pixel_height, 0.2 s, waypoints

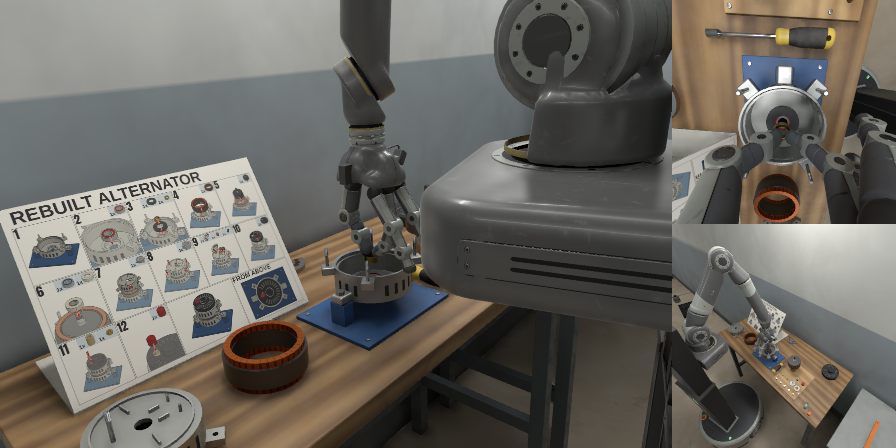R 42 316 831, 0 100 0, 72 -1 -69, 3, tips 0 -14 176, 30 100 175, 0 12 178, -30 99 175. Base. Camera 433, -2 31 95, 100 7 0

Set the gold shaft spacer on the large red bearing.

R372250103500500501497t500507497i500500500m500487495r500500500 B500500500
